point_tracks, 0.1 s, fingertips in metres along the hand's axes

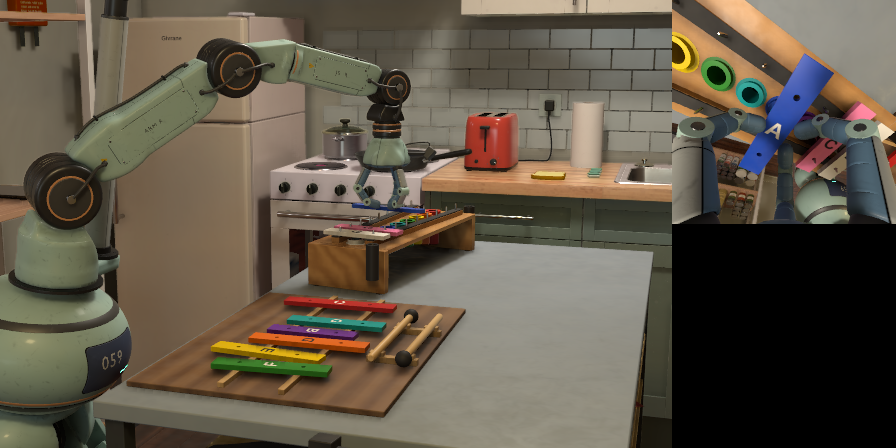R 104 -32 2048, 0 98 18, -46 16 -88, 30, tips 0 -30 133, 16 11 130, -16 11 131. Base. Camera 483, -1 -98 -19
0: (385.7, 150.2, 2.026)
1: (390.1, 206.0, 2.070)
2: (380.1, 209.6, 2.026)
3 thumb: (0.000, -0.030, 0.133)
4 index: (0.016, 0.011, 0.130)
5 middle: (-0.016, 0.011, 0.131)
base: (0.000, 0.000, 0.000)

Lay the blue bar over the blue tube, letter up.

0: (385.2, 153.1, 2.027)
1: (389.0, 209.3, 2.064)
2: (381.3, 212.0, 2.034)
3 thumb: (0.000, -0.026, 0.131)
4 index: (0.015, 0.009, 0.129)
5 middle: (-0.015, 0.009, 0.130)
